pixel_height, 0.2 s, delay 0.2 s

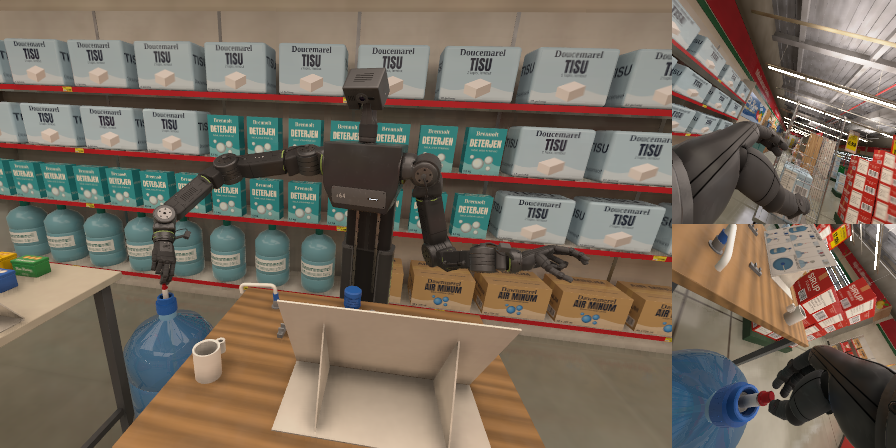R -510 482 869, -20 95 -22, 62 -5 -79, 11, tips 12 26 105, 21 50 106, 5 48 106, -8 36 47, -18 35 42. L 591 302 683, 61 17 -77, -74 48 -48, 60, tips 13 -3 105, 20 -76 105, 6 -76 106, -8 -34 55, -17 -32 50. Base. Camera 574, 1 30 95, 100 -5 0

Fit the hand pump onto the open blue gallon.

R170278127506547493539t500479500i499522500m500524500r500499506l500498505 L574268272500500500501t500500500i500500500m500501500r500500500l500499500 B500500500
